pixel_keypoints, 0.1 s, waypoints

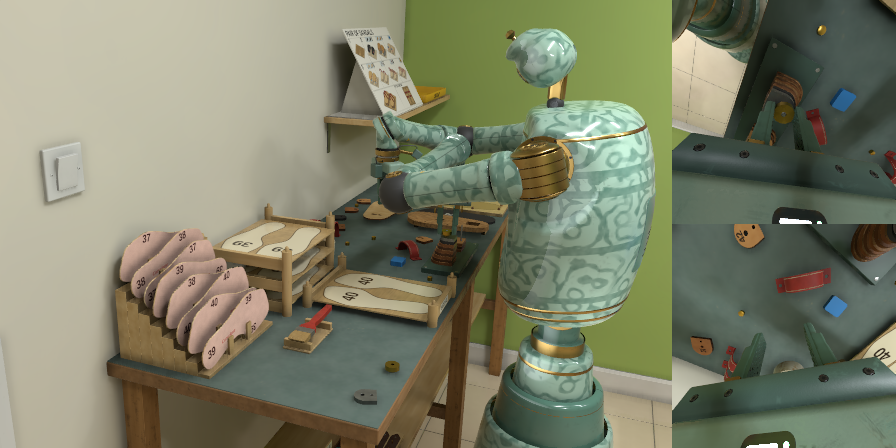R 142 -59 1893, 1 96 30, 40 27 -87, 52. L 291 15 1787, -3 96 29, -99 -7 14, 25. Base. Camera 645, 2 -95 -30

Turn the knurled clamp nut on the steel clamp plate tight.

R550404500544462500556471500 L611441501605506501613508500 B500501500
